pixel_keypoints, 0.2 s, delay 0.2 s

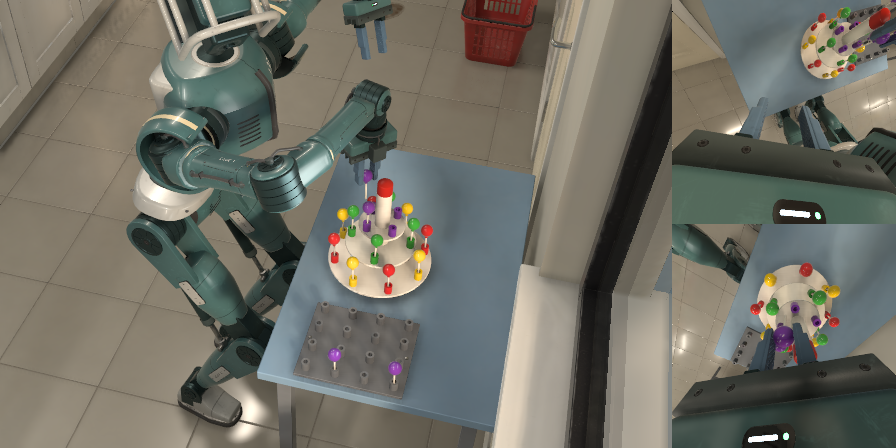R 64 -102 1933, -3 69 72, 86 -35 37, 25. L 87 -395 2077, 17 91 39, -71 38 -59, 44. Base. Camera 1577, 2 -69 -72

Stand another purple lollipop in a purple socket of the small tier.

R540368511533433513541429508 L529162500
